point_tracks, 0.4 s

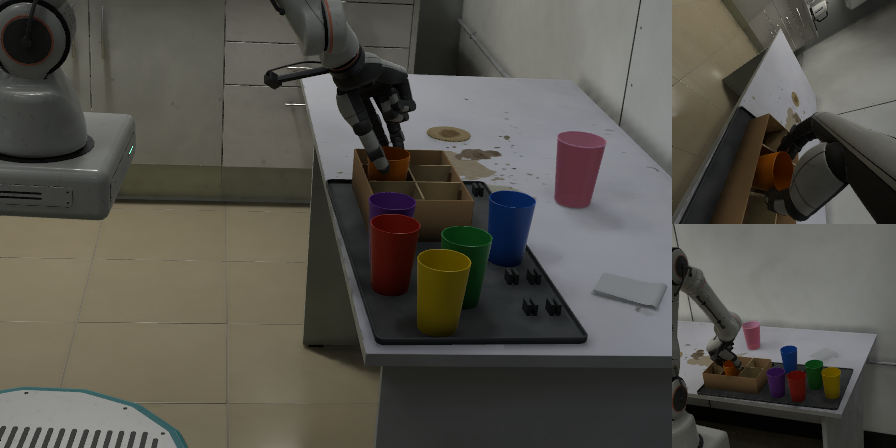R 85 -119 1898, 39 88 27, 21 -37 90, 63, tips 22 24 176, 34 108 178, 9 109 178, -14 61 80, -31 60 72. Camera 739, 6 -92 -39
0: (358.2, 88.2, 1.865)
1: (381.0, 160.8, 1.860)
2: (389.4, 145.3, 1.935)
3: (0.022, 0.024, 0.176)
4: (0.034, 0.108, 0.178)
5: (0.009, 0.109, 0.178)
6: (-0.014, 0.061, 0.080)
7: (-0.031, 0.060, 0.072)

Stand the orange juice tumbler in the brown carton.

0: (358.3, 88.0, 1.865)
1: (380.9, 160.8, 1.859)
2: (389.5, 144.9, 1.936)
3: (0.022, 0.023, 0.176)
4: (0.034, 0.109, 0.178)
5: (0.009, 0.110, 0.178)
7: (-0.031, 0.060, 0.073)
